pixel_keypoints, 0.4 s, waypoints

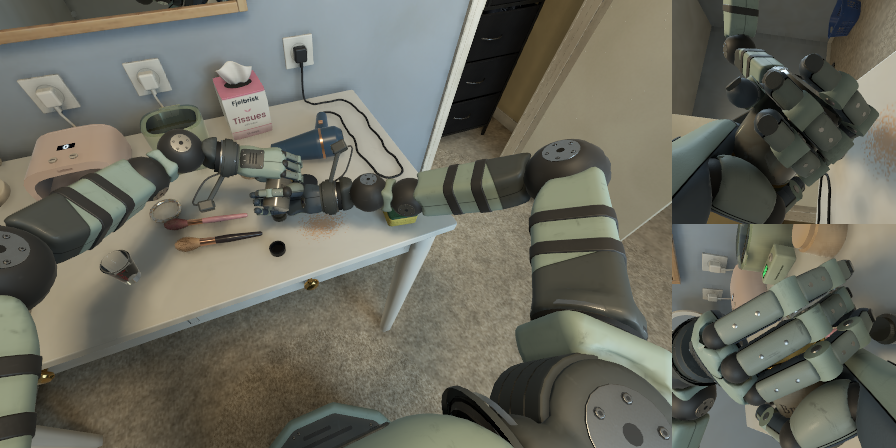R -140 -47 548, -82 10 -56, -56 5 83, 4, tips 18 29 100, 18 51 103, 4 41 102, -11 46 100. L -84 -90 612, 48 11 87, -88 3 48, 0, tips 15 -35 99, 17 -51 102, 4 -35 101, -11 -47 102. Camera 541, 0 -61 -80

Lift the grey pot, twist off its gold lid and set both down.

R473449470412456481410459475t499521492i499487496m499498500r500499499 L426409512457436518465435522t501481492i500508498m500501499r500500500
